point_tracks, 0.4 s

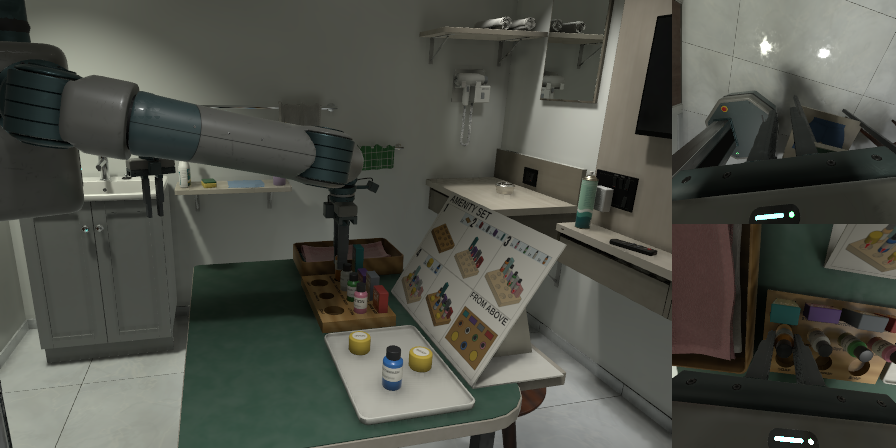R 11 98 1266, -2 96 28, 23 28 -93, 29. L -548 -34 1474, -2 96 28, 79 -15 60, 22. Base. Camera 525, 2 -96 -28
0: (340.5, 216.1, 1.232)
1: (337.1, 257.4, 1.289)
2: (341.7, 264.0, 1.243)
10: (150.6, 172.4, 1.440)
11: (160.7, 210.7, 1.486)
12: (146.9, 212.6, 1.461)
base: (0.000, 0.000, 0.000)

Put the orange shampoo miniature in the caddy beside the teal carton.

0: (340.3, 218.3, 1.234)
1: (337.0, 259.6, 1.288)
2: (341.2, 265.7, 1.246)
10: (150.6, 172.4, 1.441)
11: (160.7, 210.7, 1.486)
12: (146.8, 212.6, 1.461)
